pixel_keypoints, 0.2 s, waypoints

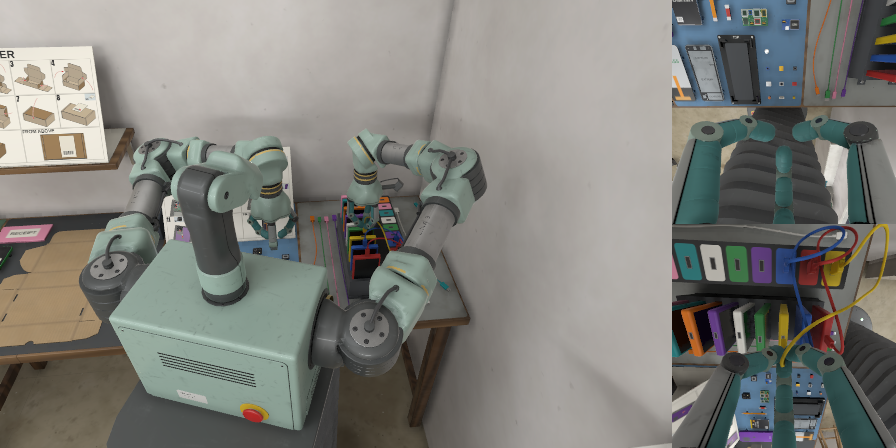R 78 -3 1205, 2 75 66, -36 62 -70, 0, tips 0 -8 146, 7 4 146, -5 3 146. L -151 39 1067, -2 75 66, 81 -38 46, 21, tips 0 19 132, 16 -9 133, -16 -9 132. Base. Camera 1002, 2 -75 -66

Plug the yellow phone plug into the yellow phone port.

R527451504527498505525505505t500505498i494496496m506496496 L434465500444518498431526501t500500500i500500500m500500500 B500500500
